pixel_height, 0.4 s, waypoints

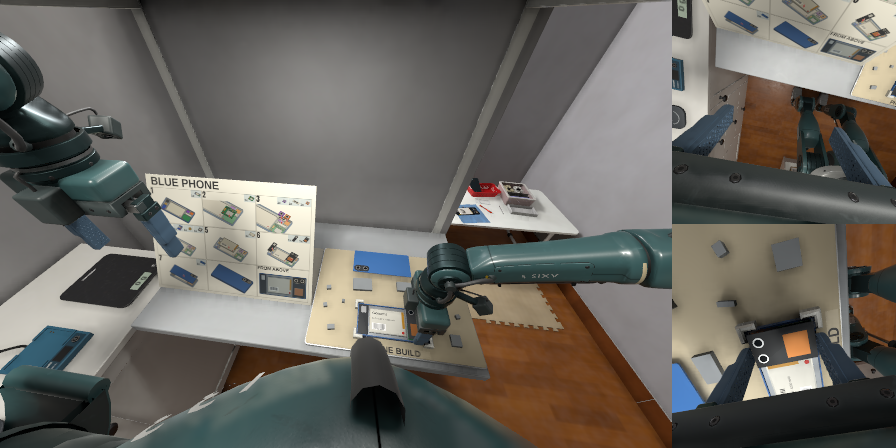R 183 509 221, 0 100 0, -12 0 -99, 71. L -289 238 216, 1 100 0, 99 -1 -12, 110. Base. Camera 544, 0 68 73, 100 0 0

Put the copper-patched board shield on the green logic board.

R415322030500500500509 L133242306 B500500500
